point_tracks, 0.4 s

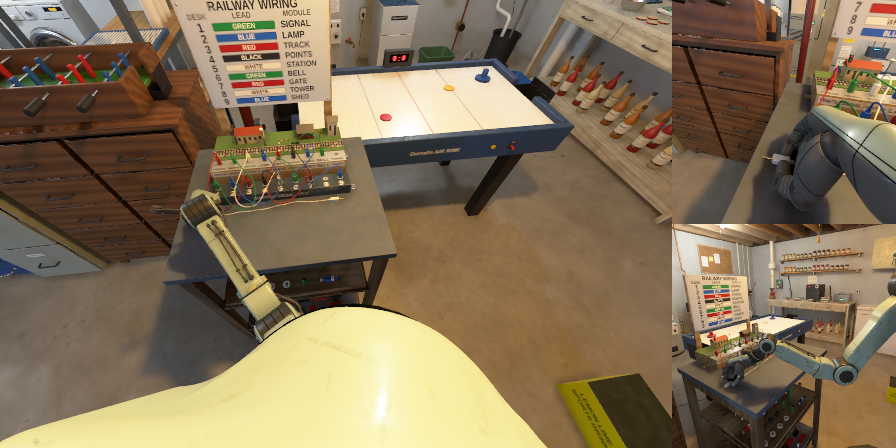R -464 -18 836, -50 51 70, -3 -82 58, 0, tips 23 41 128, 25 67 131, 8 52 80, -13 49 73. Base. Camera 668, 0 -58 -81
0: (199.6, 196.4, 0.752)
1: (194.1, 220.1, 0.830)
2: (195.8, 215.2, 0.841)
3: (0.023, 0.041, 0.128)
4: (0.025, 0.067, 0.131)
5: (0.008, 0.052, 0.080)
6: (-0.013, 0.049, 0.073)
base: (0.000, 0.000, 0.000)

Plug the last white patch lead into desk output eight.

0: (195.6, 200.7, 0.733)
1: (190.4, 224.8, 0.810)
2: (192.2, 219.6, 0.822)
3: (0.025, 0.060, 0.118)
4: (0.028, 0.049, 0.119)
5: (0.008, 0.053, 0.076)
6: (-0.013, 0.050, 0.069)
